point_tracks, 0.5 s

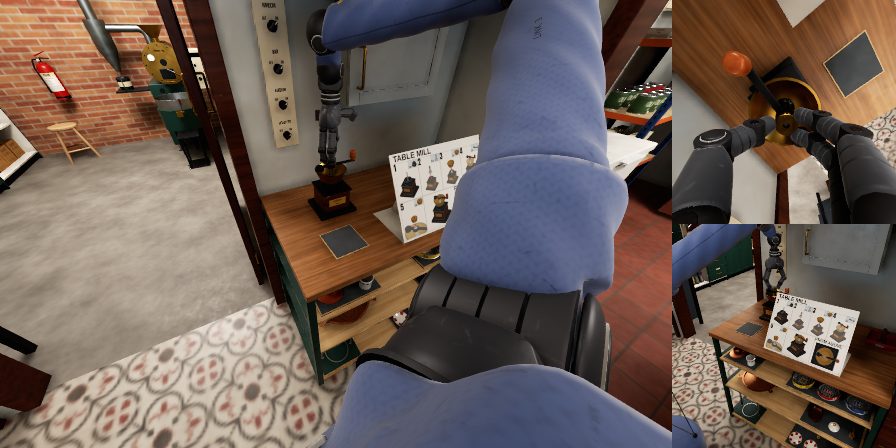R -19 -242 836, -1 77 64, -22 63 -75, 21, tips 0 -22 176, 15 22 177, -15 21 177. Base. Head -46 40. Camera 577, 0 -76 -65
0: (329.6, 120.8, 0.759)
1: (331.2, 153.5, 0.851)
2: (328.4, 158.1, 0.821)
3: (0.000, -0.022, 0.176)
4: (0.015, 0.022, 0.177)
5: (-0.015, 0.021, 0.177)
base: (0.000, 0.000, 0.000)
head: (-0.802, 0.697)

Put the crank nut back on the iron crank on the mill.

0: (330.9, 121.2, 0.758)
1: (334.2, 155.6, 0.839)
2: (327.6, 156.6, 0.832)
3: (0.000, -0.010, 0.172)
4: (0.015, 0.010, 0.174)
5: (-0.015, 0.012, 0.174)
